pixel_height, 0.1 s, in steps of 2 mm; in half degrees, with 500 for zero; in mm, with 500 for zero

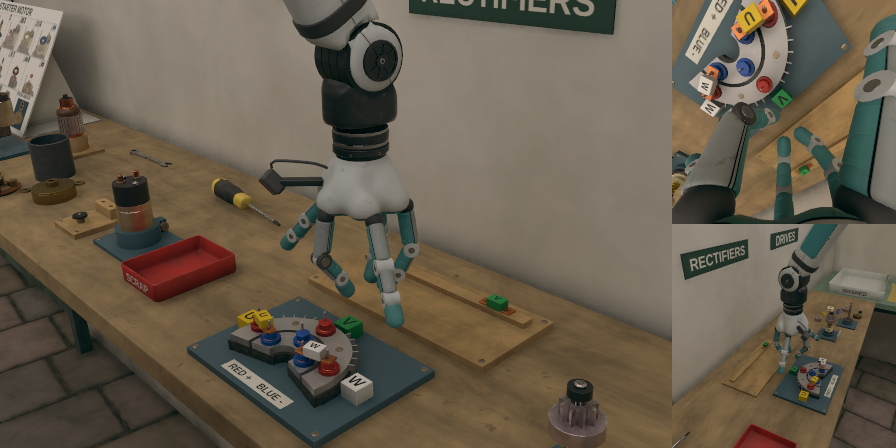R 10 407 775, -2 100 -2, 85 2 52, 27, tips 0 -22 147, 113 -37 129, 12 17 147, -13 17 146, -112 -36 130. Camera 1309, -2 40 92, 100 5 0

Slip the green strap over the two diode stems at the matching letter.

R408272451501493498501t500500500i500500500m500500500r500500500l498499498
